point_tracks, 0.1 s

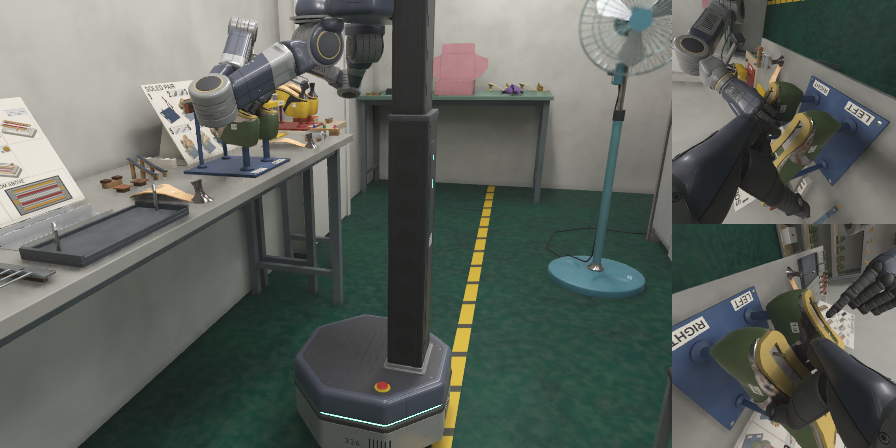R -284 -358 1675, -55 69 47, -24 42 -88, 50, tips 15 13 124, 21 78 125, 4 79 125, -12 79 122, -28 77 109. L -298 -357 1480, -57 72 41, -41 18 -89, 71, tips 15 12 123, 15 -105 124, 6 -44 74, -10 -40 67, -21 -39 60. Base. Camera 1203, -3 -95 -32
0: (266.7, 85.2, 1.618)
1: (253.2, 112.5, 1.706)
2: (245.1, 117.4, 1.644)
3: (0.015, 0.013, 0.124)
4: (0.021, 0.078, 0.125)
5: (0.004, 0.079, 0.125)
6: (-0.012, 0.079, 0.122)
7: (-0.028, 0.077, 0.109)
10: (253.6, 66.5, 1.431)
11: (223.7, 100.5, 1.439)
12: (242.1, 101.5, 1.520)
13: (0.015, 0.012, 0.123)
14: (0.015, -0.105, 0.124)
15: (0.006, -0.044, 0.074)
16: (-0.010, -0.040, 0.067)
17: (-0.021, -0.039, 0.060)
base: (0.000, 0.000, 0.000)

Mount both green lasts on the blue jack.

0: (266.7, 85.1, 1.618)
1: (252.9, 112.6, 1.702)
2: (245.6, 117.0, 1.647)
3: (0.015, 0.012, 0.124)
4: (0.021, 0.079, 0.125)
5: (0.005, 0.079, 0.125)
6: (-0.013, 0.079, 0.122)
7: (-0.028, 0.078, 0.109)
10: (243.5, 59.3, 1.423)
11: (216.1, 94.0, 1.440)
12: (230.7, 94.9, 1.503)
13: (0.015, -0.004, 0.122)
14: (0.015, -0.094, 0.125)
16: (-0.010, -0.040, 0.066)
